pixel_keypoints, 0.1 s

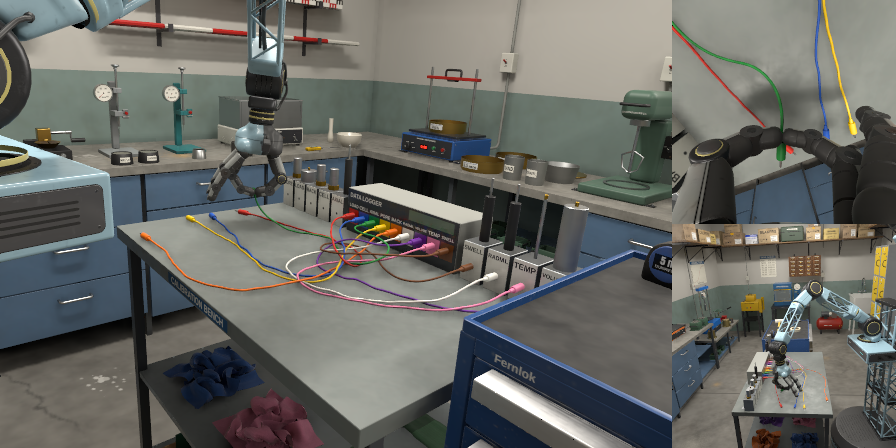R -203 -72 1277, -14 96 26, -96 -6 -29, 0, tips 0 -14 158, 30 101 173, 0 8 160, -30 101 173. Base. Camera 1242, 6 -95 -29

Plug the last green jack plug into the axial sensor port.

R434386489432459488424458492t500502499i500503499m500496498r500503499 B500500500
